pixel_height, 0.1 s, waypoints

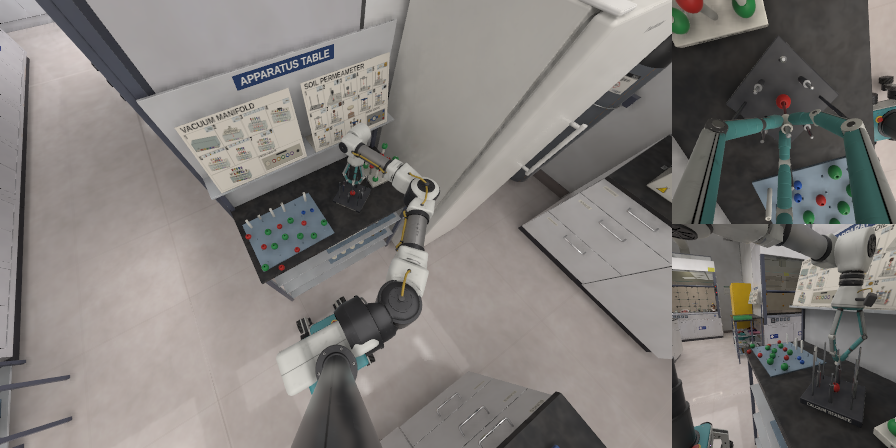R 90 963 722, -1 100 -5, -27 -5 -96, 8, tips 0 -7 199, 11 6 199, -10 7 199. Base. Camera 1109, 0 90 44, 100 0 0

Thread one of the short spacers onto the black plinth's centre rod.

R352185102500500501492t500506498i487493494m511495496 B500500500
